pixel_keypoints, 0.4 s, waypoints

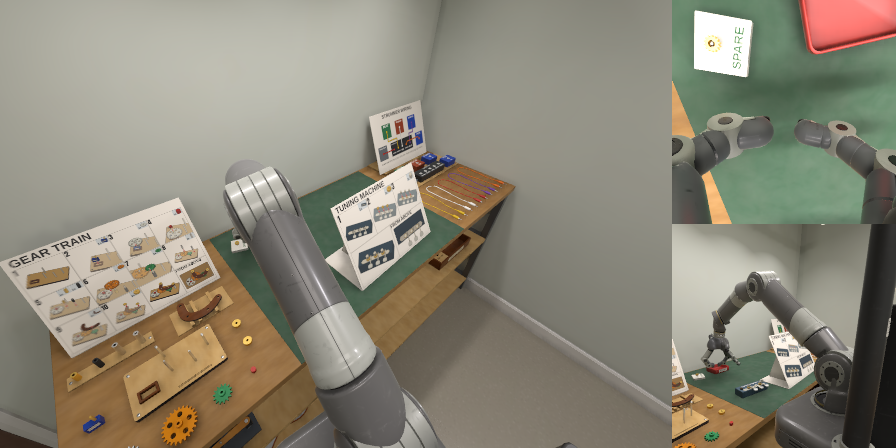R -285 48 1005, -8 64 76, 90 -28 33, 16, tips 0 -21 158, 30 125 157, 0 19 160, -30 122 159. Base. Camera 766, 0 -76 -65

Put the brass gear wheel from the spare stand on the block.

R389485516394512528406513515t500500500i500500501m500501500r500502498 B500500500
